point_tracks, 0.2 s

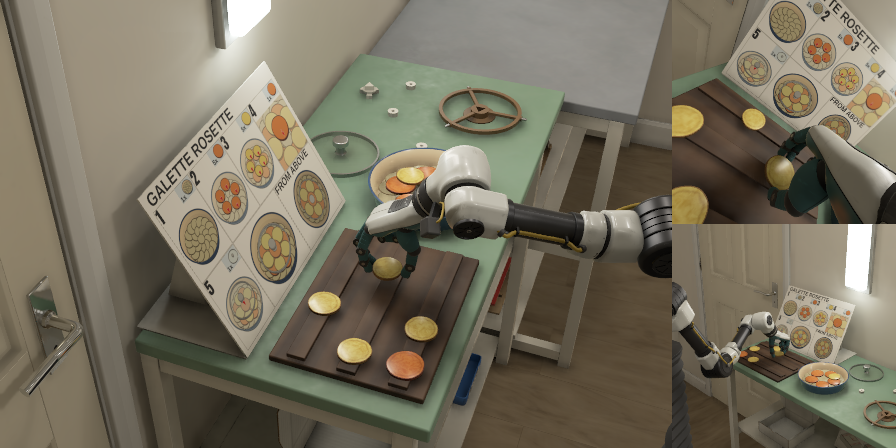R 83 68 1475, 0 78 63, -93 -23 29, 44, tips 15 18 124, 24 76 125, 6 76 125, -10 40 59, -21 39 54. Base. Camera 1033, 0 -78 -63
0: (389.4, 205.9, 1.399)
1: (405.8, 270.0, 1.465)
2: (368.2, 260.5, 1.484)
3: (0.015, 0.018, 0.124)
4: (0.024, 0.076, 0.125)
5: (0.006, 0.076, 0.125)
6: (-0.010, 0.040, 0.059)
7: (-0.021, 0.039, 0.054)
base: (0.000, 0.000, 0.000)

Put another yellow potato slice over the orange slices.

0: (389.3, 206.3, 1.400)
1: (401.5, 269.2, 1.468)
2: (372.6, 262.0, 1.482)
3: (0.016, 0.027, 0.122)
4: (0.023, 0.070, 0.125)
5: (0.006, 0.071, 0.124)
6: (-0.010, 0.041, 0.057)
7: (-0.021, 0.040, 0.052)
base: (0.000, 0.000, 0.001)
